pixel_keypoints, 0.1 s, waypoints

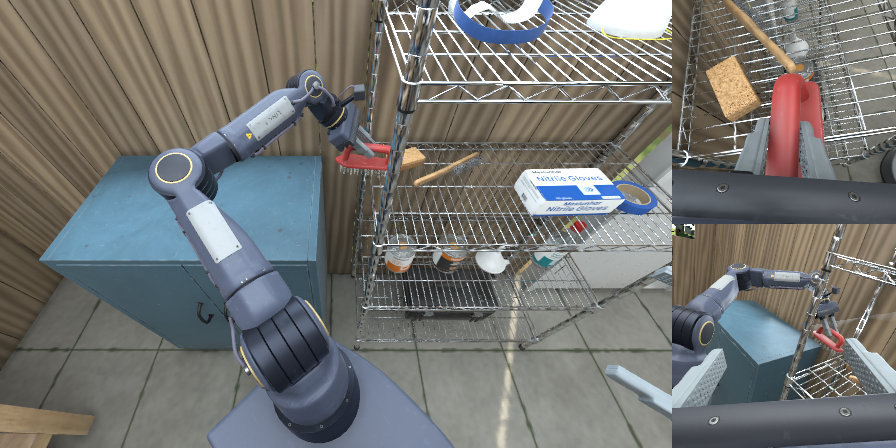R 316 102 279, -74 -48 47, 62 -76 19, 110. L 89 -200 736, 69 41 59, -17 89 -41, 26. Camera 647, 0 -62 -78

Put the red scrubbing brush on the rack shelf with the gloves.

R917796500785734500836573499 L540362450569412455570403441
